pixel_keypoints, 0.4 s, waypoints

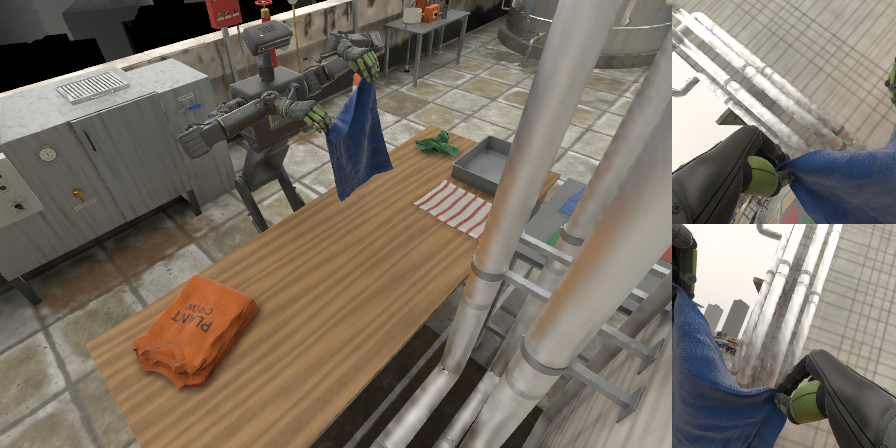R -26 -334 1250, 77 60 22, 39 -17 -90, 0, tips 14 42 123, 16 58 126, 4 57 125, -13 50 122, -28 52 109. L 116 -504 1294, 53 84 10, -24 4 97, 0, tips 15 -40 125, 22 -53 126, 2 -47 126, -12 -46 121, -28 -49 109. Base. Camera 1113, -4 -73 -68

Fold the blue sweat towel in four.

R463329513493357512493355519t504525487i503480492m500492497r500500500l500500500 L510229483527278487530272478t504468484i498521491m502508495r500499500l500499500 B500500500
